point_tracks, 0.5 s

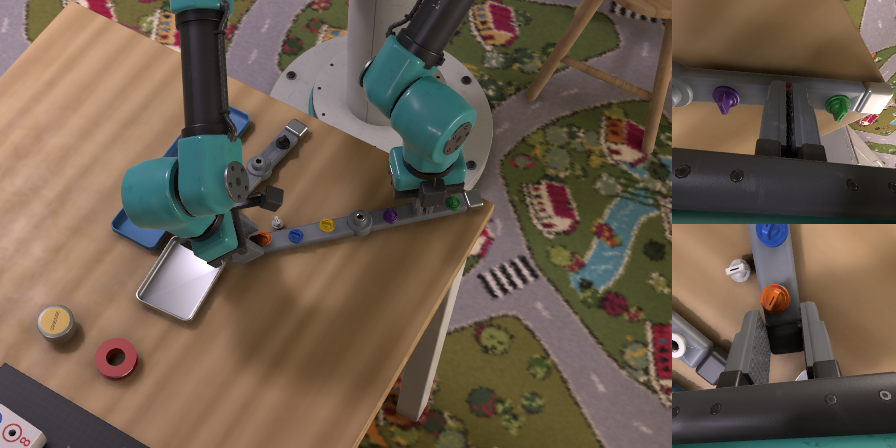R -125 25 1458, 47 33 82, 25 84 -48, 27. L 120 -35 1484, -2 50 87, 99 -13 9, 3. Camera 1301, 2 -50 -87
0: (193.9, 211.3, 1.360)
1: (240.6, 226.6, 1.470)
2: (247.6, 255.9, 1.447)
10: (428.9, 150.1, 1.380)
11: (428.8, 196.8, 1.485)
12: (412.7, 198.9, 1.483)

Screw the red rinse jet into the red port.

0: (193.9, 211.2, 1.360)
1: (242.6, 234.9, 1.463)
2: (245.6, 247.3, 1.453)
10: (428.8, 149.9, 1.380)
11: (433.7, 205.0, 1.479)
12: (407.8, 190.9, 1.490)
